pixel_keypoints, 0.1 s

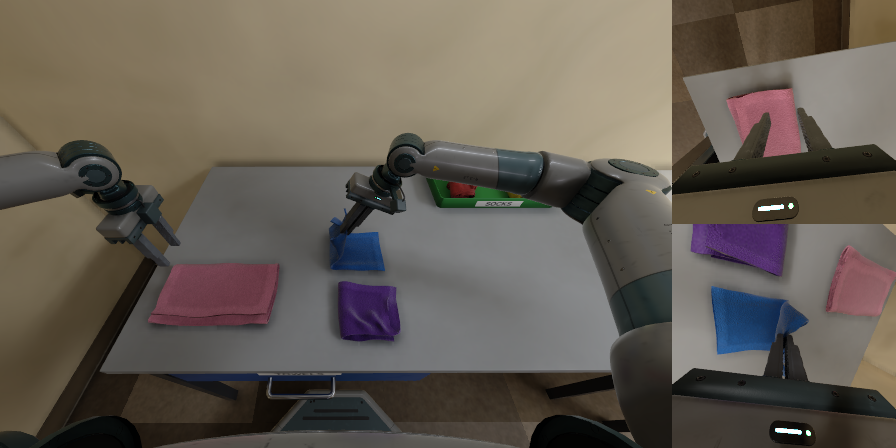R 28 13 669, -44 59 68, -90 -29 -33, 5. L -424 70 616, 0 66 75, 0 -75 66, 51. Base. Head 0 49. Camera 1423, 0 -66 -75

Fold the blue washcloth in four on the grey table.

R548469516523510506518507509 L304492499 B500500500
